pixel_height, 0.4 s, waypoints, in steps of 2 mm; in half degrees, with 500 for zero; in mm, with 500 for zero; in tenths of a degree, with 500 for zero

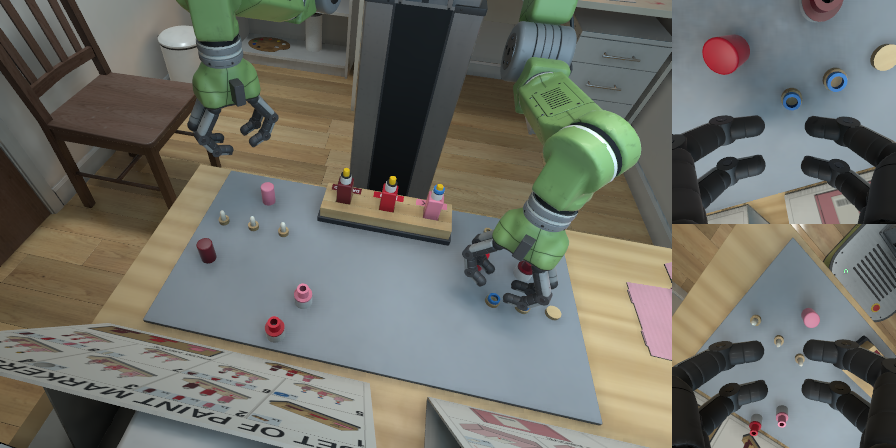R -149 413 528, 0 100 0, 84 0 55, 29, tips 19 -22 130, 18 23 131, -18 22 130, -18 -22 130. L 278 520 327, -11 99 -12, 77 1 -64, 30, tips 19 23 131, 18 -23 131, -18 -23 130, -18 23 130. Base. Camera 1326, 3 76 65, 100 -4 0

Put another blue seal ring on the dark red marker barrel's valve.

R236143457t500500500i500501500m500500500r500500500 L497297395499499500499t500501500i500500500m500501500r500499500 B500500500
